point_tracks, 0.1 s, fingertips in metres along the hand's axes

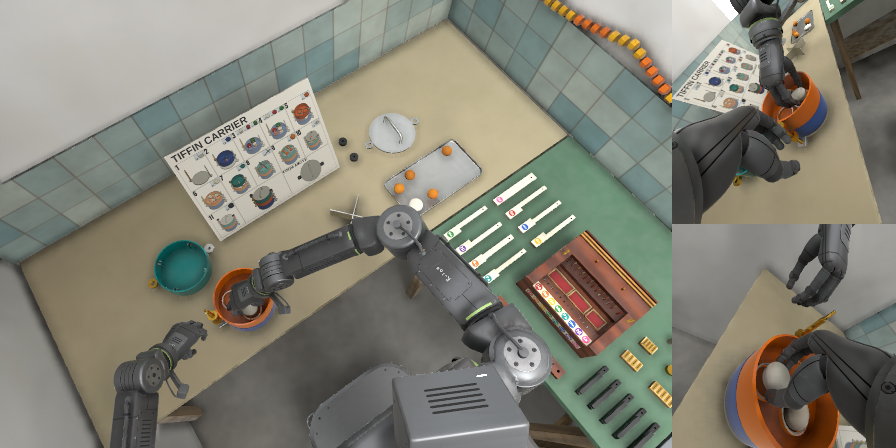R -219 209 1140, 0 37 93, -95 28 -11, 35, tips 13 15 104, 20 62 105, 5 62 105, -8 34 48, -18 34 44. L -327 284 1066, 0 37 93, -41 85 -34, 24, tips 13 -21 104, 18 -58 105, 3 -58 105, -10 -58 102, -23 -59 92. Base. Camera 2026, 0 -37 -93
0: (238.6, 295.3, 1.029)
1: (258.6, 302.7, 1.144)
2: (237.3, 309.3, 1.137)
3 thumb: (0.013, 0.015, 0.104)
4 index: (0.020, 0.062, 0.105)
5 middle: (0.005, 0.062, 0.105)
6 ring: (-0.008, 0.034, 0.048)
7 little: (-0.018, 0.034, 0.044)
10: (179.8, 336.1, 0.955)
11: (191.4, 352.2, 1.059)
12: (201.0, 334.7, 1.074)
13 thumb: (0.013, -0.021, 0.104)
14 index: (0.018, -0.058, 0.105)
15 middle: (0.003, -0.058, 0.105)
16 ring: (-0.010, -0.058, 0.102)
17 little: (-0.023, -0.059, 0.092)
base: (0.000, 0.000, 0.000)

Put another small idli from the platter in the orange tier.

0: (239.8, 296.6, 1.035)
1: (256.7, 304.7, 1.149)
2: (241.3, 309.5, 1.144)
3 thumb: (0.014, 0.025, 0.103)
4 index: (0.019, 0.057, 0.105)
5 middle: (0.005, 0.057, 0.104)
10: (179.9, 336.1, 0.955)
11: (191.4, 352.2, 1.059)
12: (200.9, 334.7, 1.074)
13 thumb: (0.013, -0.021, 0.105)
14 index: (0.018, -0.057, 0.105)
17 little: (-0.023, -0.060, 0.092)
